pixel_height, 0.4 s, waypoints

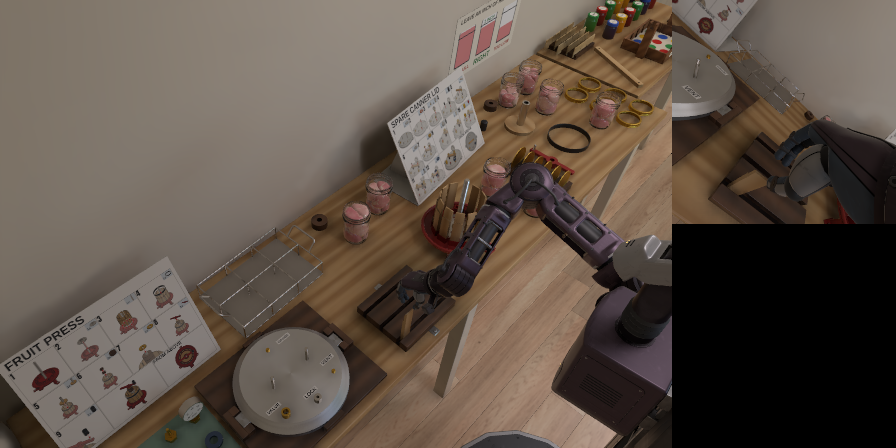R 183 1163 804, 0 100 0, -70 0 71, 20, tips 13 23 105, 20 56 105, 6 56 105, -8 34 55, -18 33 49. Base. Camera 1331, 0 74 68, 100 0 0

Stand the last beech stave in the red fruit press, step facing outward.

R408312127500500500501t500500500i500500500m500500500r500500499l500500500 B500500500
